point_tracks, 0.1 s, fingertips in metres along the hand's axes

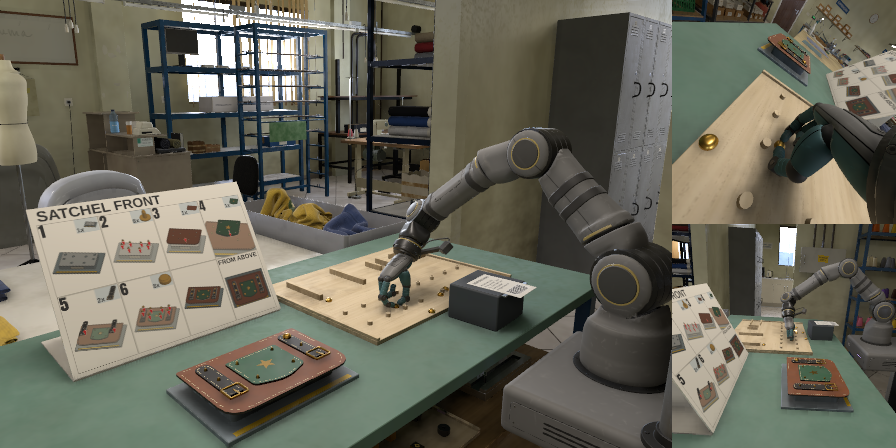R 126 179 1107, 5 100 6, -83 7 -55, 4, tips 14 26 90, 15 49 92, 6 36 56. Base. Camera 450, -1 -97 -24
0: (391.5, 251.0, 1.100)
1: (398.2, 305.7, 1.114)
2: (389.7, 307.5, 1.101)
3 thumb: (0.014, 0.026, 0.090)
4 index: (0.015, 0.049, 0.092)
5 middle: (0.006, 0.036, 0.056)
base: (0.000, 0.000, 0.000)

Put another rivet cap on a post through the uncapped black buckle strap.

0: (391.2, 246.0, 1.098)
1: (397.4, 301.0, 1.110)
2: (390.0, 302.5, 1.099)
3 thumb: (0.015, 0.030, 0.089)
4 index: (0.015, 0.045, 0.090)
5 middle: (0.006, 0.037, 0.054)
